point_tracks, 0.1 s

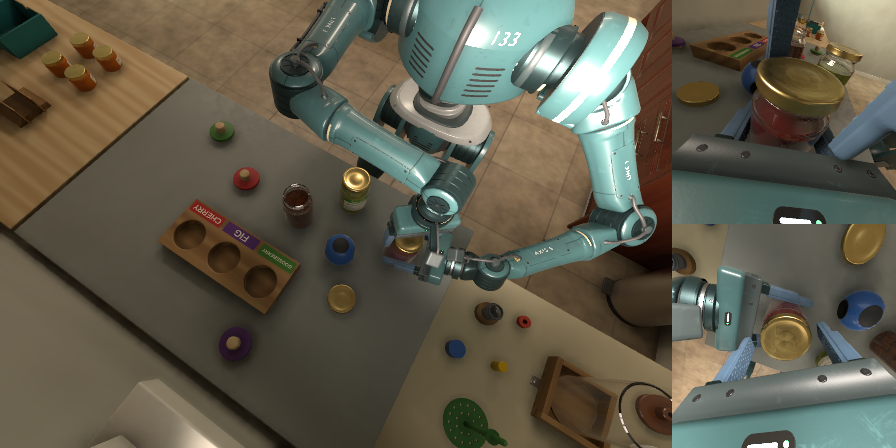R 156 29 640, -5 39 92, -99 11 -10, 88. L 132 48 701, -90 -25 35, 38 -85 38, 70. Base. Camera 1571, 4 -39 -92
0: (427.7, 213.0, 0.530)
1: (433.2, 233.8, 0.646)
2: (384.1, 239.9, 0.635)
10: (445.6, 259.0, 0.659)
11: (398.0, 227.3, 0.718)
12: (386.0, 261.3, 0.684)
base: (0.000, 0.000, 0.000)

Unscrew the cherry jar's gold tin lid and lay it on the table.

0: (427.3, 212.9, 0.527)
1: (433.0, 233.8, 0.643)
2: (383.6, 239.9, 0.632)
10: (445.5, 259.4, 0.660)
11: (397.3, 229.8, 0.717)
12: (386.8, 259.5, 0.687)
